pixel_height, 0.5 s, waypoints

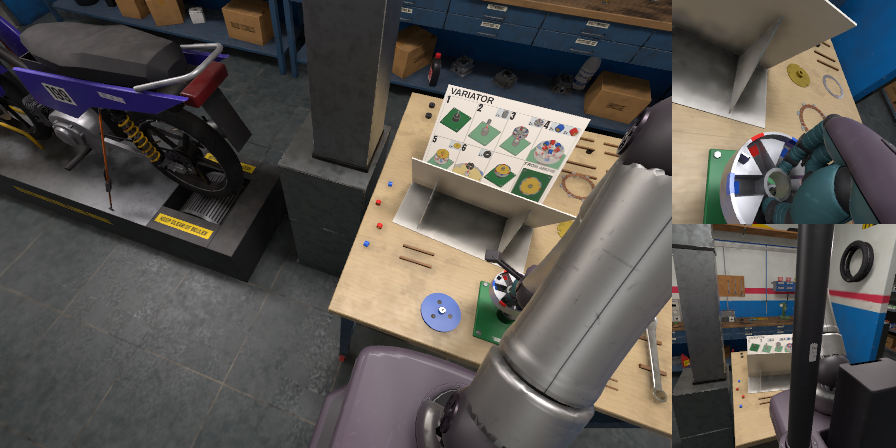R 429 747 277, -1 100 0, 77 1 64, 15, tips 16 25 124, 15 66 125, 7 45 63, -10 43 56, -22 42 51. Base. Camera 913, 0 85 53, 100 0 0

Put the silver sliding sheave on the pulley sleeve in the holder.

R531298149500502499485t501527491i505474490m500499501r500500500l500500500 B500500500
